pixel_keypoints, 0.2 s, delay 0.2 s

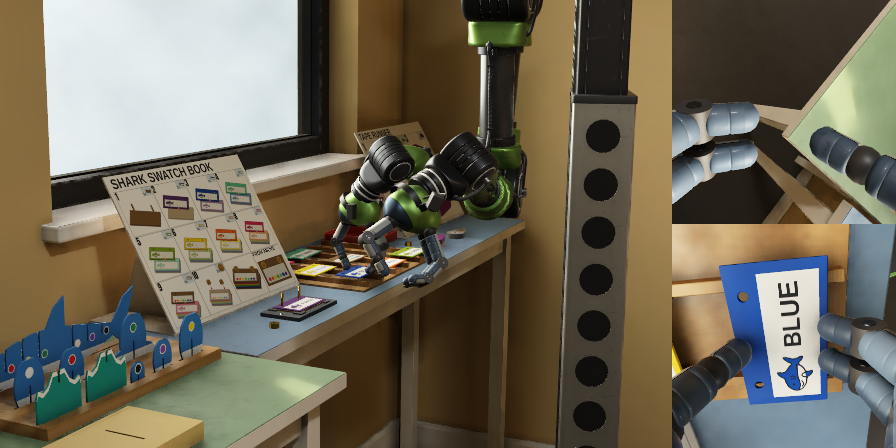R 48 84 2187, 0 98 18, 89 8 -45, 39, tips 0 -28 145, 12 28 147, -12 28 147. L 91 86 1575, -24 92 -31, -92 -31 -23, 27, tips 0 23 129, 12 -22 131, -12 -22 131. Base. Camera 1270, 0 -98 -18

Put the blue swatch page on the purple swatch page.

R507467463497553462517557465t500511497i500491498m500491498 L576475500544576500574592500t500500500i500500500m500500500
